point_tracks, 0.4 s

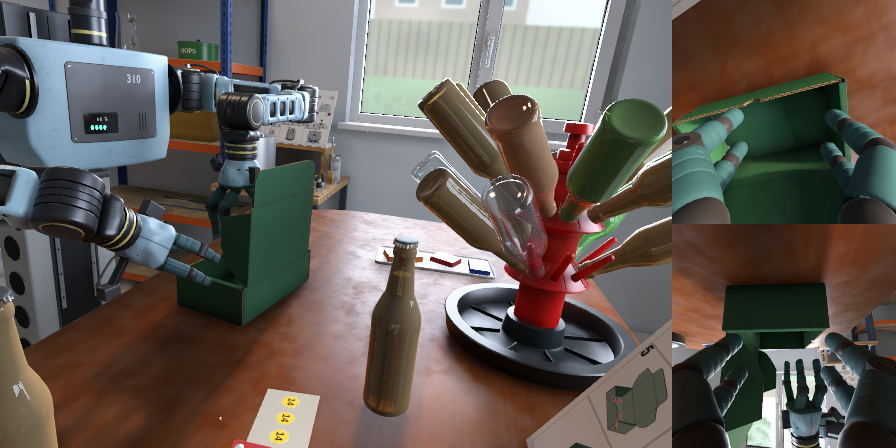R -238 60 702, 31 37 87, -89 -20 40, 75, tips 19 -46 131, 19 45 131, -19 46 131, -19 -46 131. L -187 4 877, -5 96 27, 65 -17 74, 75, tips 18 46 131, 19 -45 131, -19 -45 132, -19 46 131. Base. Camera 1136, 7 -96 -29
0: (130.7, 234.0, 0.597)
1: (208.1, 268.0, 0.683)
2: (162.7, 253.8, 0.721)
3: (0.019, -0.046, 0.131)
4: (0.019, 0.045, 0.131)
5: (-0.019, 0.046, 0.131)
6: (-0.019, -0.046, 0.131)
10: (240.3, 164.6, 0.844)
11: (259.3, 221.0, 0.912)
12: (220.3, 229.5, 0.842)
13: (0.018, 0.046, 0.131)
14: (0.019, -0.045, 0.131)
15: (-0.019, -0.045, 0.132)
16: (-0.019, 0.046, 0.131)
base: (0.000, 0.000, 0.000)

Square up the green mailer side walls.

0: (125.4, 213.1, 0.624)
1: (196.2, 266.8, 0.683)
2: (168.8, 243.3, 0.743)
5: (-0.019, 0.047, 0.131)
6: (-0.019, -0.047, 0.131)
10: (243.4, 152.9, 0.903)
11: (266.0, 206.2, 0.967)
12: (237.0, 215.6, 0.886)
15: (-0.019, -0.046, 0.132)
